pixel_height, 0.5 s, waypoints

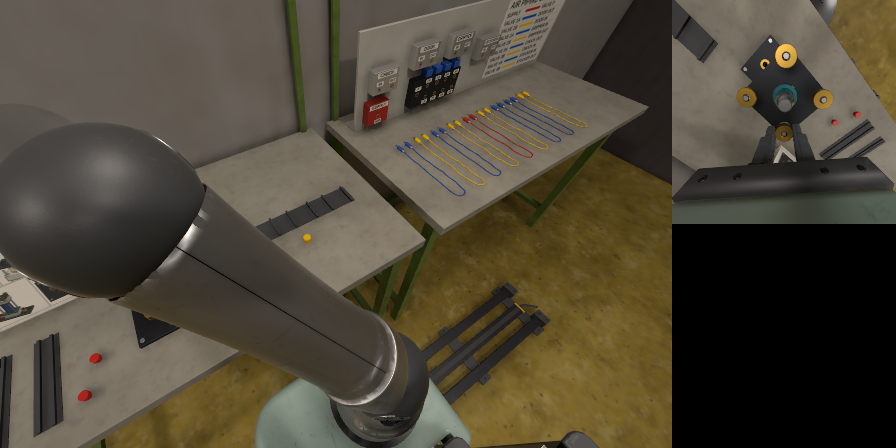R -413 471 312, 0 100 0, -10 0 -99, 23. Base. Camera 679, 0 78 63, 100 0 0

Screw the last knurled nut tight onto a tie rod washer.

R120250208500502500515 B500500500
